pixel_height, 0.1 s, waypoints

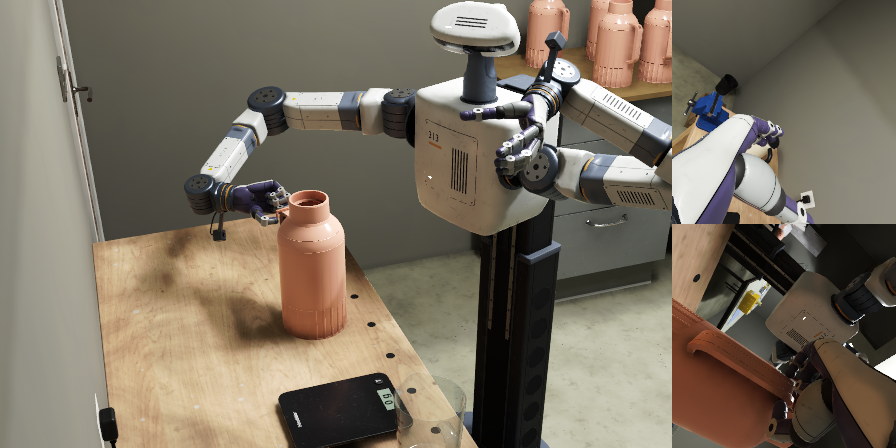R -134 840 1652, 56 0 -83, 83 0 56, 18, tips 17 24 106, 17 70 108, 7 43 74, -10 40 66, -21 39 59. L 218 510 1275, -94 7 -34, -35 -22 91, 96, tips 15 12 123, 21 -106 124, 4 -106 125, -13 -107 122, -28 -104 102. Base. Camera 1056, -2 46 89, 100 3 0

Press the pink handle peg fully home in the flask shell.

R281215215500500500499t499500499i500500500m500500499r500500499l500500500 L484134546 B500500500
